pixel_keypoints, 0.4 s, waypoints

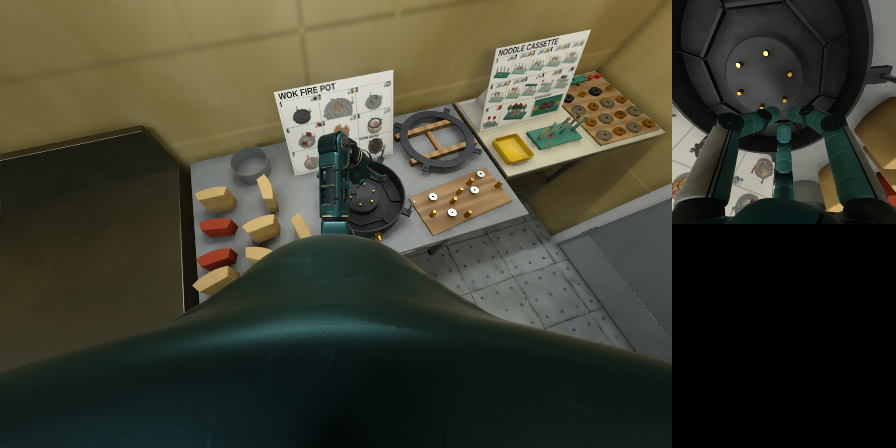R 58 -125 809, 0 41 91, -88 43 -19, 11, tips 0 -14 152, 12 7 153, -12 7 153. Base. Camera 802, 0 -41 -91

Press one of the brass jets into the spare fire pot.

R542402442543434452528443448t500489500i511505500m489505500
